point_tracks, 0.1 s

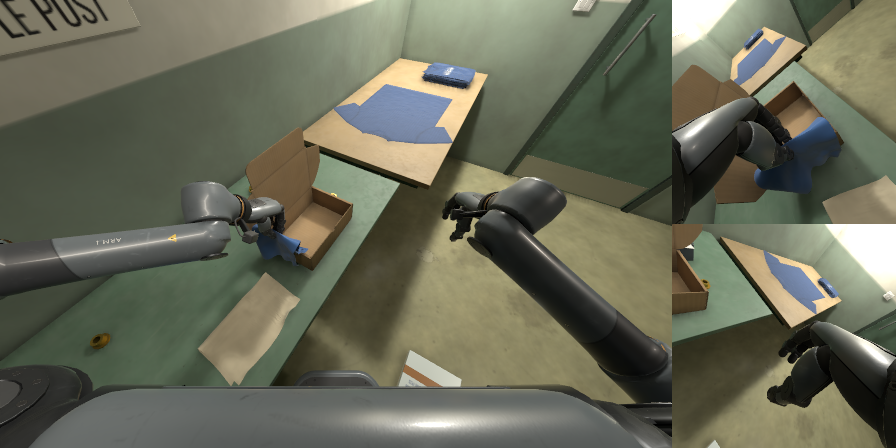R 295 4 569, -1 60 80, 14 -79 60, 50, tips 17 13 124, 27 80 125, 6 80 124, -16 80 121. L -162 21 602, 0 61 79, -53 67 -52, 0, tips 16 -37 124, 24 -54 125, 6 -53 125, -13 -49 122. Base. Head 0 52. Camera 687, 0 -61 -79
0: (475.0, 190.6, 0.473)
1: (453.6, 235.9, 0.548)
2: (449.0, 214.0, 0.590)
3: (0.017, 0.013, 0.124)
4: (0.027, 0.080, 0.125)
5: (0.006, 0.080, 0.124)
6: (-0.016, 0.080, 0.121)
10: (263.3, 199.7, 0.507)
11: (272.2, 233.4, 0.597)
12: (277.2, 228.3, 0.607)
13: (0.016, -0.037, 0.124)
14: (0.024, -0.054, 0.125)
15: (0.006, -0.053, 0.125)
16: (-0.013, -0.049, 0.122)
base: (0.000, 0.000, 0.000)
head: (0.001, 0.908)

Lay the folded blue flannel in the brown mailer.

0: (475.0, 190.6, 0.473)
1: (453.6, 235.9, 0.548)
2: (449.0, 213.9, 0.590)
4: (0.026, 0.080, 0.125)
6: (-0.016, 0.081, 0.121)
10: (261.9, 210.5, 0.519)
11: (270.7, 242.2, 0.608)
12: (275.6, 237.0, 0.618)
13: (0.022, -0.073, 0.105)
14: (0.022, -0.032, 0.115)
15: (0.006, -0.040, 0.119)
16: (-0.012, -0.048, 0.121)
